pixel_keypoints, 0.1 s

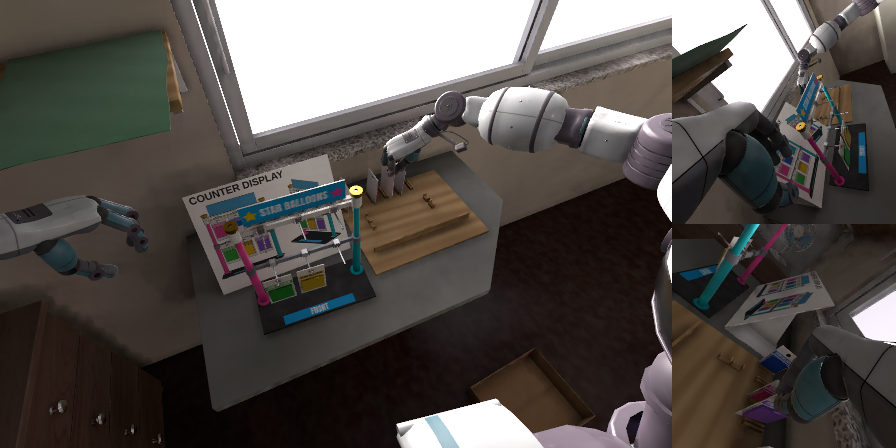R 176 -166 1053, -14 46 87, -96 14 -23, 0, tips 21 46 153, 26 63 154, 9 54 80. L -361 52 564, 17 49 85, -55 77 -33, 36, tips 22 -30 153, 34 -86 155, 9 -86 154. Base. Camera 865, -5 -64 -77

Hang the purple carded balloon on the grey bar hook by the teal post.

R570392456561429461555429463t501510497i500497499m500501499 L223491498271567497299523500t500500500i500500500m499500500 B500500500
